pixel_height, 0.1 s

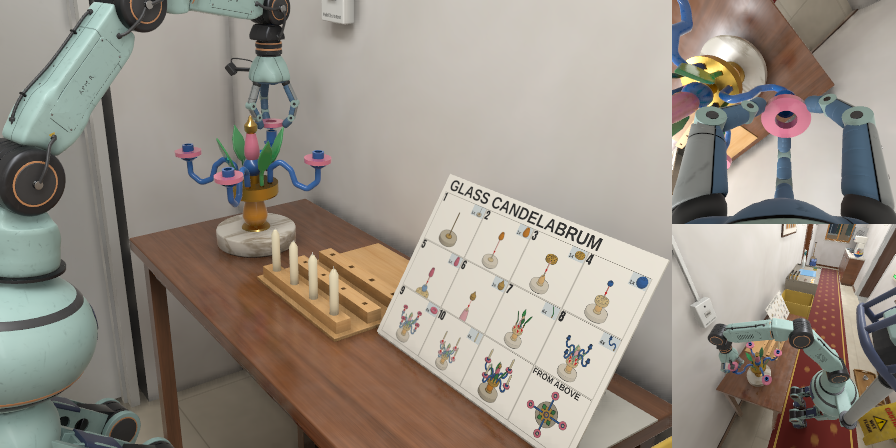R -155 427 1678, -2 100 -3, 66 3 75, 51, tips 0 -31 146, 30 17 146, -31 18 146. Base. Camera 669, 0 38 93, 100 1 0

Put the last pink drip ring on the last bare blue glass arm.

R269122236500500500485t500517494i478487491m523488491 B500500500
